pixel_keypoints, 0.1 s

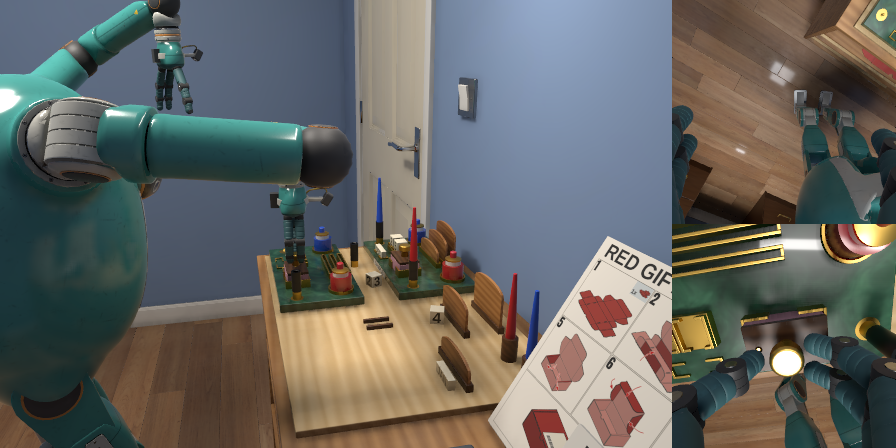R -86 61 1160, 2 95 31, 8 30 -95, 29, tips 0 -23 145, 12 23 146, -12 22 146. L -389 -287 1328, 3 95 30, 62 22 -75, 126, tips 0 75 145, 12 -74 147, -12 -74 147. Base. Camera 507, -3 -95 -31

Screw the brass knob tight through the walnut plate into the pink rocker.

R456460500458536497459546503t500503500i500496500m500497500 L334246500 B500500500
